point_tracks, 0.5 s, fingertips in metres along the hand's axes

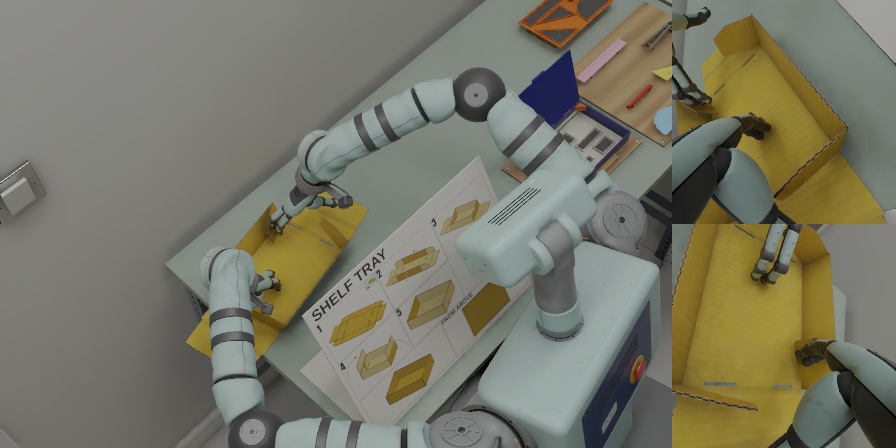R -48 -12 1754, 32 33 89, -90 41 18, 81, tips 13 -29 92, 18 107 92, 3 107 94. L -143 167 1666, -8 78 62, -39 54 -74, 81, tips 13 31 89, 18 -110 90, 4 -110 91. Base. Camera 2340, -6 -55 -83
0: (287.4, 194.7, 1.648)
1: (333.5, 206.0, 1.745)
2: (287.4, 227.2, 1.763)
3 thumb: (0.013, -0.029, 0.092)
4 index: (0.018, 0.107, 0.092)
5 middle: (0.003, 0.107, 0.094)
10: (259.3, 264.3, 1.592)
11: (244.4, 330.6, 1.628)
12: (269.4, 296.9, 1.703)
13 thumb: (0.013, 0.031, 0.089)
14 index: (0.018, -0.110, 0.090)
15 middle: (0.004, -0.110, 0.091)
base: (0.000, 0.000, 0.000)

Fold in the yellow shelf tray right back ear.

0: (298.7, 192.9, 1.601)
1: (343.0, 216.4, 1.696)
2: (292.8, 233.3, 1.708)
3 thumb: (0.012, -0.016, 0.100)
4 index: (0.018, 0.091, 0.103)
5 middle: (0.003, 0.092, 0.104)
10: (259.3, 266.3, 1.600)
11: (243.8, 333.2, 1.632)
12: (268.6, 301.1, 1.709)
14 index: (0.017, -0.110, 0.090)
15 middle: (0.003, -0.103, 0.096)
